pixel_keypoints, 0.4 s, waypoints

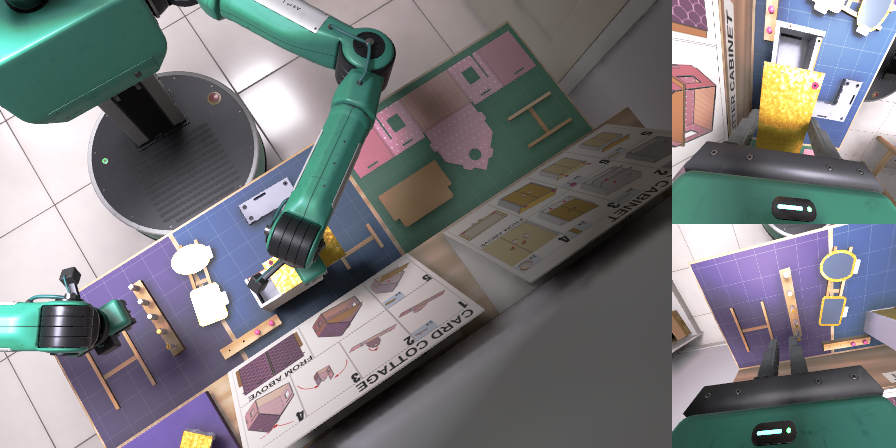R -407 197 1075, 1 19 98, 85 -53 10, 15. L -62 67 1099, 1 20 98, -53 -83 17, 71. Base. Camera 1288, 0 -20 -98

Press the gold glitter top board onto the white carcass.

R257653500 L437561514434547512455599514 B500500500
